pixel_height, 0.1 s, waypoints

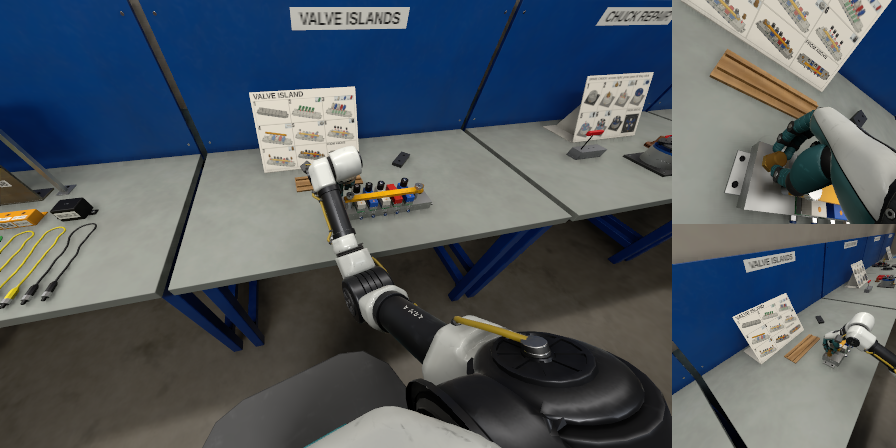R 17 505 582, 0 100 0, 2 0 100, 13, tips 14 31 124, 24 59 125, 6 59 124, -10 40 64, -21 40 57. Base. Head -23 46. Camera 571, 1 74 67, 100 -2 0

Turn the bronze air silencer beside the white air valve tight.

R338195066500527500487t503525491i497487495m500489495r500500498l501500498 B500500500
